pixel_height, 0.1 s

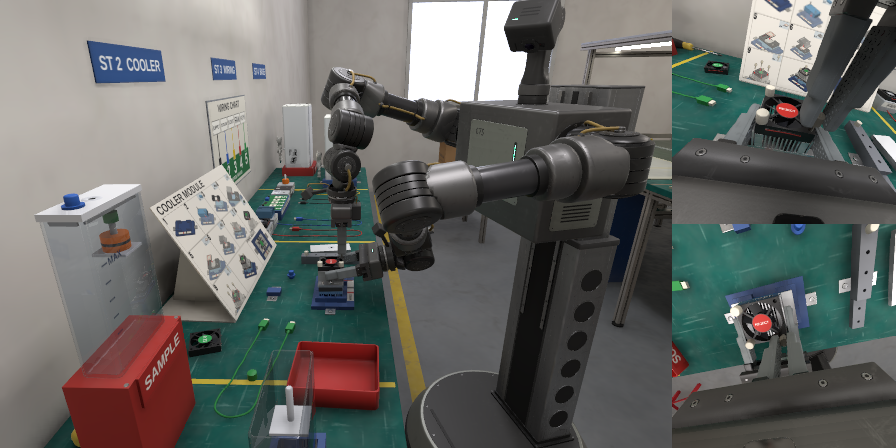R 10 392 890, 0 100 0, 4 0 100, 10. L -16 435 866, -98 22 4, 4 0 100, 65. Base. Camera 506, 0 35 94, 100 1 0

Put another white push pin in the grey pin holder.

R340235141500500500490 L331267071499500500490 B500500500
